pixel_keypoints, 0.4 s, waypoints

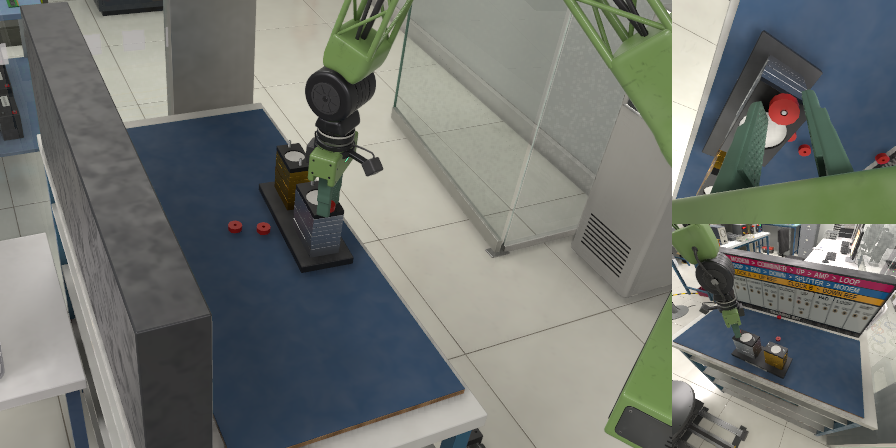R -15 -28 1398, -9 78 61, -36 55 -75, 34. Base. Camera 973, 9 -78 -62

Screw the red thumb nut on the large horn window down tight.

R497391500493462501488489500 B500500500
